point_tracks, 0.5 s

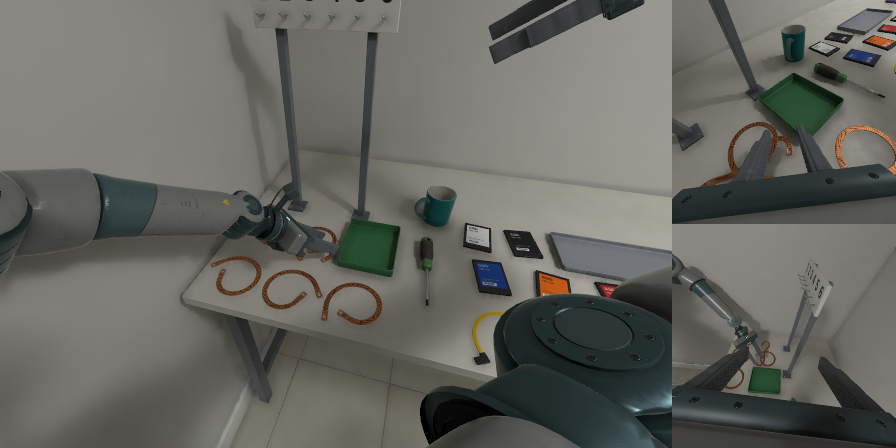R 255 -288 472, -77 22 60, 34 -65 68, 128. L -24 45 746, 58 23 78, 61 51 -61, 46. Camera 571, 0 -76 -65
0: (597.2, -15.0, 0.400)
1: (499.7, 51.0, 0.422)
2: (496.9, 28.0, 0.522)
10: (291.4, 230.6, 0.652)
11: (333.3, 248.7, 0.726)
12: (317.5, 233.9, 0.766)

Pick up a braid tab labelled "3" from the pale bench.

0: (597.0, -14.6, 0.400)
1: (499.6, 51.3, 0.422)
2: (496.8, 28.3, 0.522)
10: (292.3, 234.0, 0.659)
11: (330.6, 248.8, 0.740)
12: (321.2, 239.8, 0.764)
